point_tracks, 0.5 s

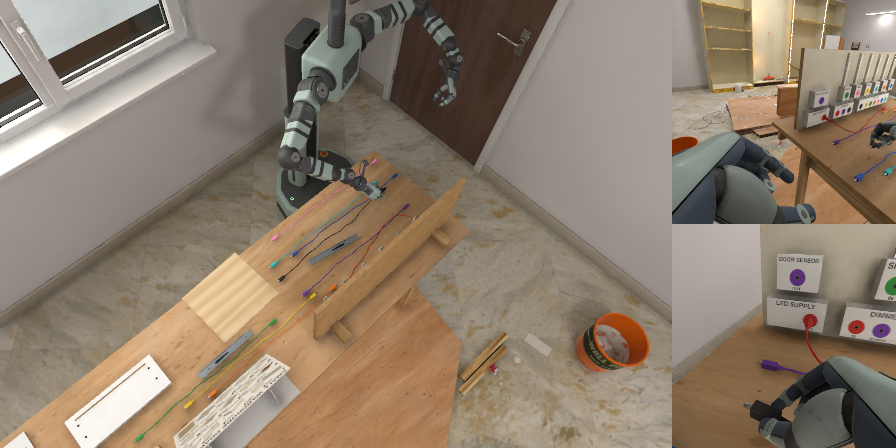R 202 -147 2185, 50 -5 86, 61 73 -31, 1, tips 13 29 104, 13 50 105, 6 37 60, -9 34 53. L 460 -552 2228, -70 64 32, -52 -76 39, 14, tips 13 -20 105, 13 -58 106, 5 -36 63, -8 -34 55. Base. Camera 1892, 5 -48 -88
0: (368.6, 189.6, 2.082)
1: (379.1, 188.1, 2.188)
2: (382.2, 191.5, 2.182)
3: (0.013, 0.029, 0.104)
4: (0.013, 0.050, 0.105)
5: (0.006, 0.037, 0.060)
6: (-0.009, 0.034, 0.053)
10: (457.6, 81.3, 2.190)
11: (434.7, 98.2, 2.235)
12: (439.2, 103.3, 2.222)
13: (0.013, -0.020, 0.105)
14: (0.013, -0.058, 0.106)
15: (0.005, -0.036, 0.063)
16: (-0.008, -0.034, 0.055)
base: (0.000, 0.000, 0.000)

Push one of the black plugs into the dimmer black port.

0: (360.6, 196.2, 2.029)
1: (378.3, 195.5, 2.119)
2: (379.2, 200.0, 2.115)
3: (0.014, 0.038, 0.102)
4: (0.015, 0.042, 0.103)
5: (0.006, 0.037, 0.055)
6: (-0.009, 0.034, 0.050)
10: (457.6, 81.2, 2.190)
11: (434.7, 98.2, 2.235)
12: (439.2, 103.2, 2.222)
15: (0.005, -0.036, 0.062)
16: (-0.008, -0.033, 0.056)
base: (0.000, 0.000, 0.001)
